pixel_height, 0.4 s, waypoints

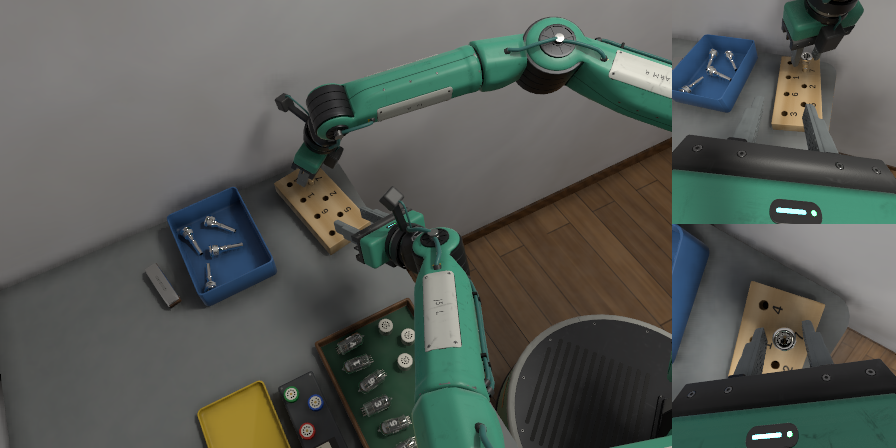R -114 853 669, -29 95 15, 45 0 89, 42. L -23 774 496, -60 47 65, 79 19 59, 46. Camera 921, -6 84 53, 100 7 0

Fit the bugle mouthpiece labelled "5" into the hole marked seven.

R308169074500500500514 L353219147500500500500
